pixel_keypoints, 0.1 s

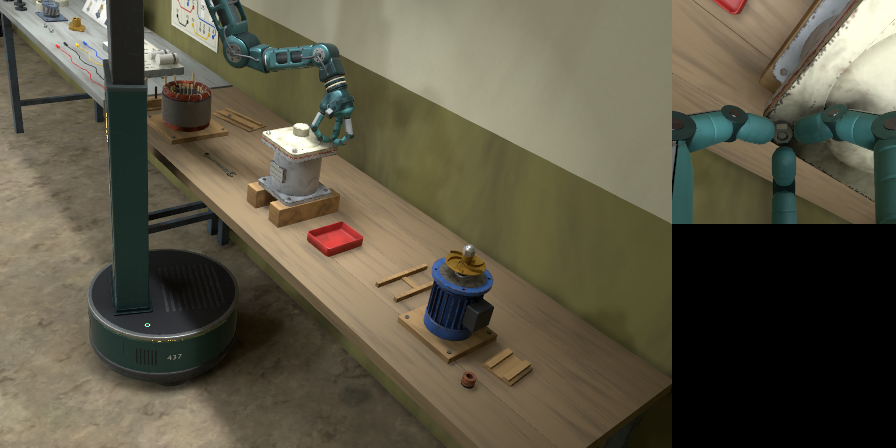R -11 -231 1880, -13 85 51, -71 -44 55, 18, tips 0 -17 137, 15 9 136, -15 8 136. Base. Camera 986, 13 -85 -51

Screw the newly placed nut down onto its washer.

R501318500501382499490374500t500500500i500500500m501500500 B500500500
